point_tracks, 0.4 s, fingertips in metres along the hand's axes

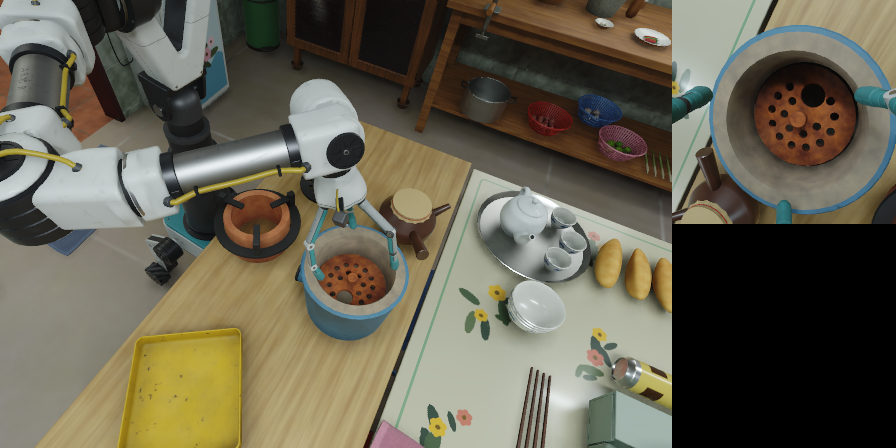R 36 55 721, 19 70 69, -86 -22 46, 141, tips 0 -77 199, 66 38 199, -66 38 199. Camera 1539, 9 -60 -80
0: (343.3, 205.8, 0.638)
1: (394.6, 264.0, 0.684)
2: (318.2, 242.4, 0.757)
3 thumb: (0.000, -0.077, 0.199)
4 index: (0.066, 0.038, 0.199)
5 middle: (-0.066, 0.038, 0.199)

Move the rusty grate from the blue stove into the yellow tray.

0: (343.2, 226.2, 0.679)
1: (381.4, 277.2, 0.736)
2: (326.0, 259.6, 0.790)
3 thumb: (0.000, -0.057, 0.199)
4 index: (0.048, 0.028, 0.199)
5 middle: (-0.048, 0.028, 0.199)
